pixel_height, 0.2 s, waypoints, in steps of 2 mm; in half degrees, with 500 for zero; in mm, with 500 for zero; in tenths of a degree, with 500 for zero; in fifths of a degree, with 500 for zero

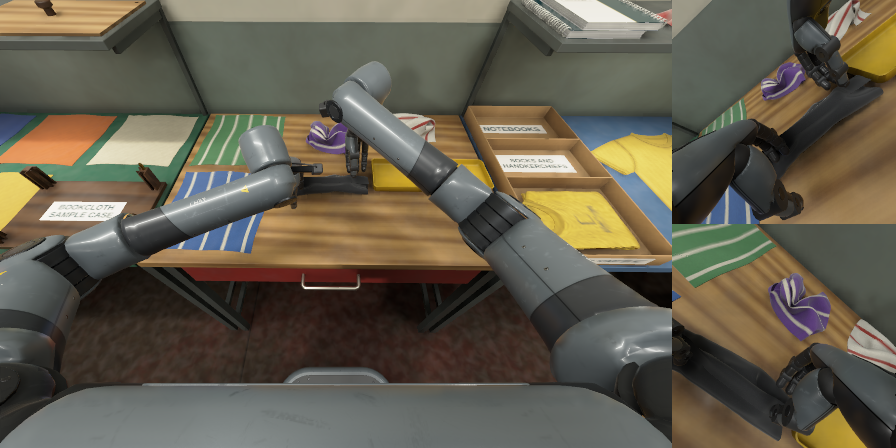R 46 476 512, 0 89 -46, -1 46 89, 23, tips 17 27 124, 25 66 124, 6 67 124, -14 67 121. L -105 490 439, 1 100 -10, 0 -10 -100, 55, tips 16 -11 123, 27 -82 125, 6 -83 124, -16 -82 121. Base. Head 0 55. Camera 1305, 0 82 57, 100 0 0

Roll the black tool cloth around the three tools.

R352167417501500501497t500503500i500499500m500498500r500497500 L294194405498500501499t500500500i500502500m500499500r500500500 B500500500
